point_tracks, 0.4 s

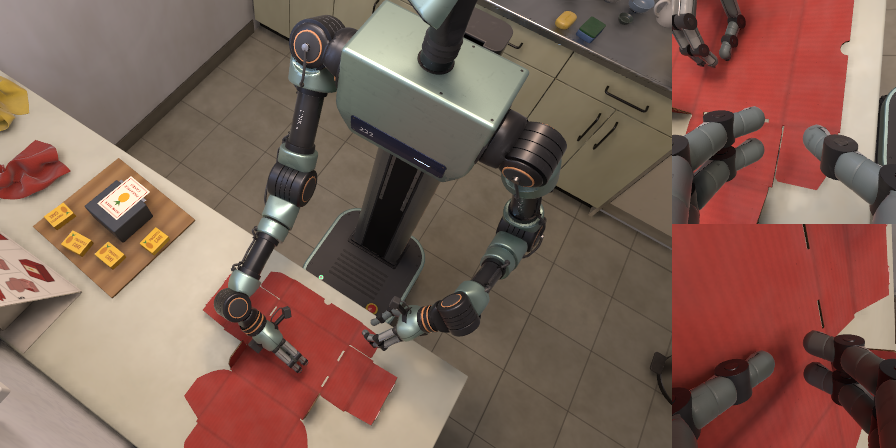R -99 344 1183, 59 68 44, 48 14 -87, 18, tips 0 -15 142, 12 20 147, -12 20 147. L 91 254 1142, -72 27 64, 37 -63 68, 25, tips 0 21 145, 12 -21 147, -12 -21 147. Base. Camera 1244, 8 -43 -90
0: (264.2, 332.4, 1.130)
1: (292.6, 356.9, 1.199)
2: (298.8, 362.9, 1.166)
3: (0.000, -0.015, 0.142)
4: (0.012, 0.020, 0.147)
5: (-0.012, 0.020, 0.147)
10: (413.1, 320.8, 1.066)
11: (375.1, 320.6, 1.158)
12: (369.4, 335.0, 1.127)
13: (0.000, 0.021, 0.145)
14: (0.012, -0.021, 0.147)
15: (-0.012, -0.021, 0.147)
base: (0.000, 0.000, 0.000)

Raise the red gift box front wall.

0: (264.8, 332.1, 1.150)
1: (289.7, 352.2, 1.239)
2: (302.6, 365.2, 1.168)
3: (0.000, -0.059, 0.147)
4: (0.012, 0.020, 0.146)
5: (-0.012, 0.020, 0.146)
10: (408.2, 312.2, 1.072)
11: (371.5, 313.2, 1.165)
12: (362.8, 323.1, 1.131)
13: (0.000, 0.022, 0.145)
14: (0.012, -0.020, 0.147)
15: (-0.012, -0.020, 0.147)
